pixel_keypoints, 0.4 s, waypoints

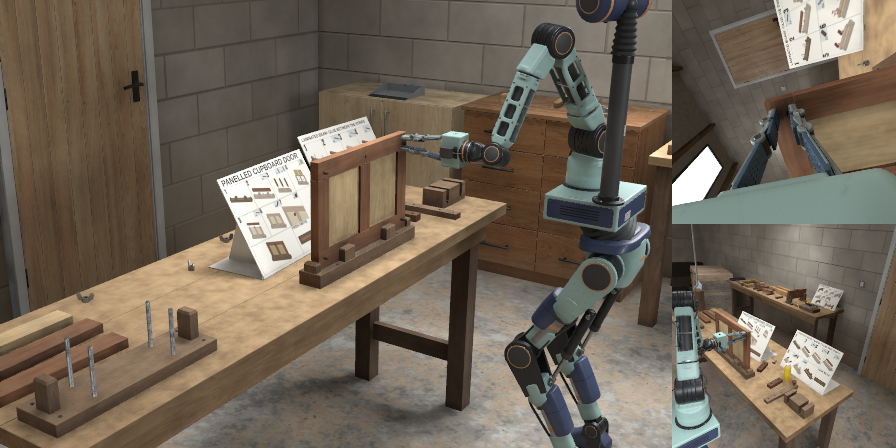R 216 -240 2598, -83 -17 53, 0 95 31, 20. Base. Camera 905, 0 -95 -32

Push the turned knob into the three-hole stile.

R619391497583368496584402501 B500500500
